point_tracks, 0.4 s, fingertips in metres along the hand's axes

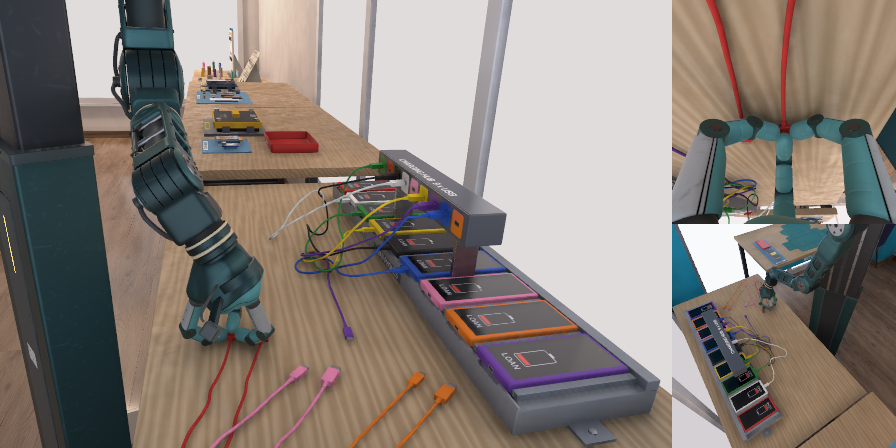R -145 155 720, -4 77 64, -86 -35 37, 4, tips 0 -14 137, 14 8 137, 0 0 131. Base. Camera 412, 4 -93 -36
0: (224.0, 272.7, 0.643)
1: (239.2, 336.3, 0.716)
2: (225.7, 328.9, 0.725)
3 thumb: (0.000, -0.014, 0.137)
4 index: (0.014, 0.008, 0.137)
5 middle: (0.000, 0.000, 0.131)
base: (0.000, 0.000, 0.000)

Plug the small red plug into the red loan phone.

0: (224.3, 269.1, 0.645)
1: (237.8, 334.1, 0.716)
2: (226.7, 328.1, 0.723)
3 thumb: (0.000, -0.005, 0.131)
4 index: (0.002, 0.001, 0.129)
5 middle: (0.001, -0.001, 0.129)
